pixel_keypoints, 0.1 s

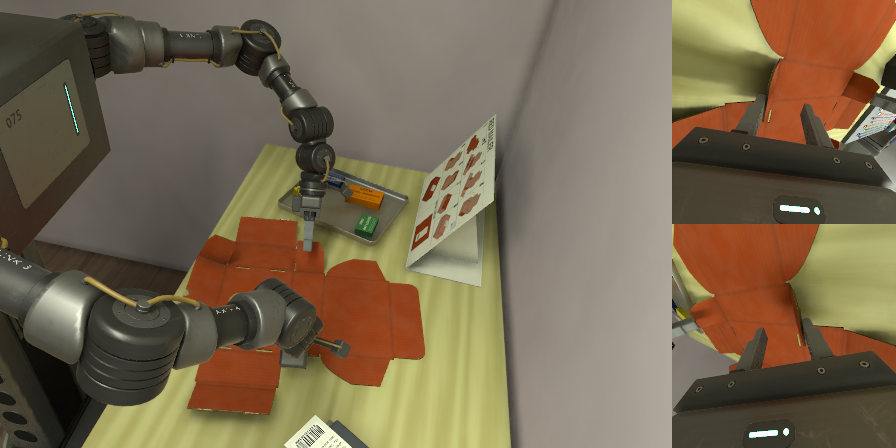R -77 234 1024, -5 32 95, -7 94 -32, 50. L -68 48 1248, -9 99 14, 1 14 -99, 50. Base. Camera 917, 8 -76 -64

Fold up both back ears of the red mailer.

R461630530463625525461672525 L475467468471547475472537470 B500500500
